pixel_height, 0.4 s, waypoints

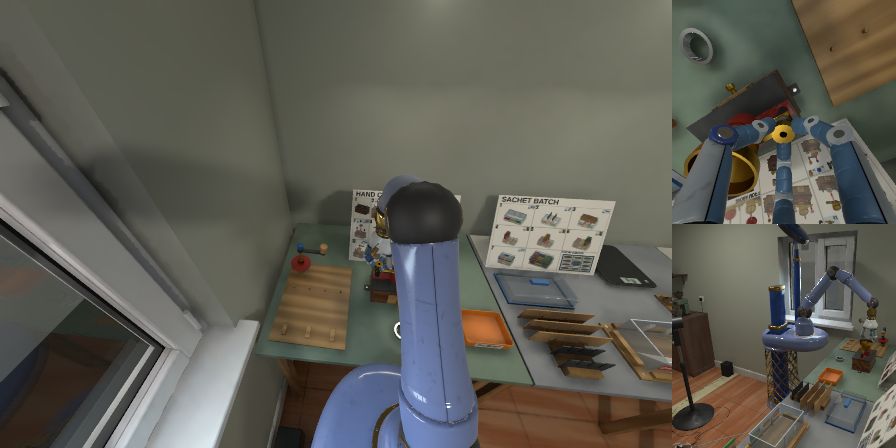R 148 631 499, 0 100 0, -41 0 91, 20, tips 0 -19 146, 15 9 146, -15 9 146. Base. Head 0 42. Camera 783, 0 67 74, 100 0 0

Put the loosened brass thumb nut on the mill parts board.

R378262155500500500485t500512495i486490492m513492493 B500500500 E500499
